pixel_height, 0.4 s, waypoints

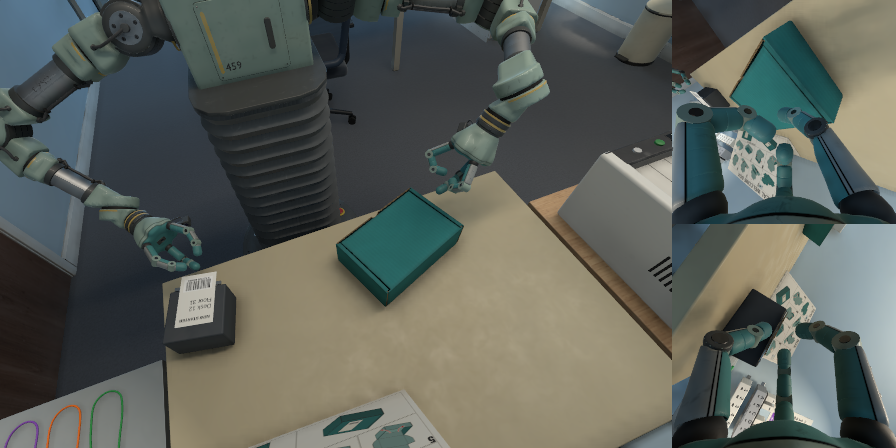R -369 620 364, 82 14 -55, 12 -99 -8, 32, tips 0 -25 147, 20 12 146, -20 12 146. L 194 568 495, -51 82 -27, 74 57 35, 9, tips 0 0 147, 16 -9 108, -17 -9 109. Base. Camera 704, -6 81 58, 100 7 0

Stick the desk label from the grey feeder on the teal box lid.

R190263080500500500501t500500500i500500500m500500500 L440187136500500500501i500500500m500500500 B500500500
